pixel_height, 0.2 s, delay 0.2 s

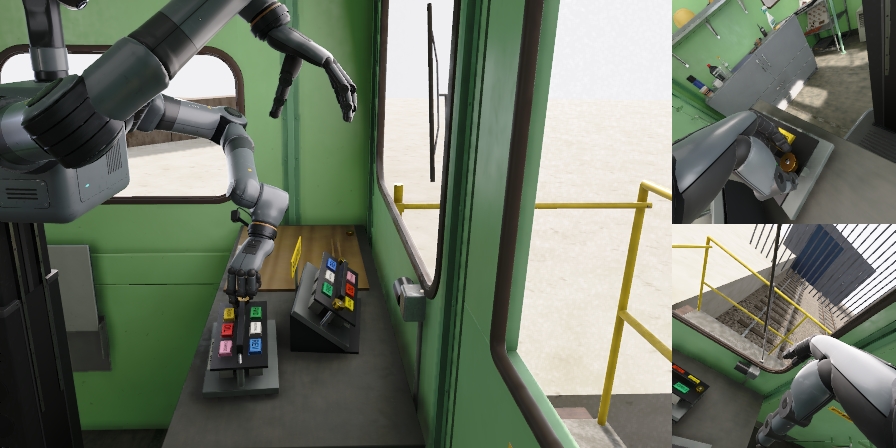R -39 120 949, 0 100 0, 100 0 -6, 96, tips 17 -13 122, 29 106 123, 6 107 125, -18 107 121. L -197 556 1157, -1 100 1, 33 0 94, 17, tips 16 -23 123, 26 -69 125, 6 -44 72, -13 -40 64. Base. Camera 639, 0 31 95, 100 -1 0

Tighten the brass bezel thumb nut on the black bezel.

R311111519 L244298082500500500497t501496500i500505500m500500503r500500502 B500500500
